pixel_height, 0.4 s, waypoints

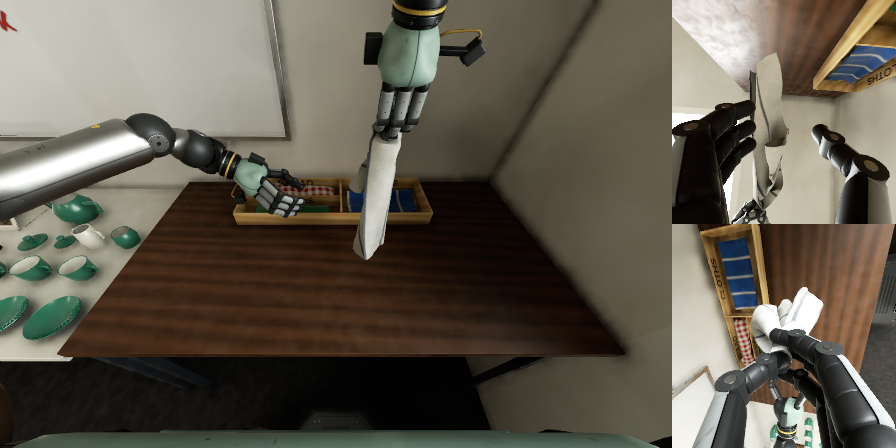R 95 164 398, 0 97 25, 0 25 -97, 0, tips 0 -5 145, 23 -5 143, 0 12 150, -23 -3 143. L -99 355 442, 85 53 0, 0 0 100, 60, tips 0 40 145, 23 -38 146, 0 -38 147, -23 -38 147. Base. Head 0 46. Camera 616, 0 72 69, 100 0 0

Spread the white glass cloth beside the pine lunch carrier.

R389125452t500515491i500498499m500482492r500499500 L295194262500500500501t500500500i500500500m500500500r500500500 B500500500
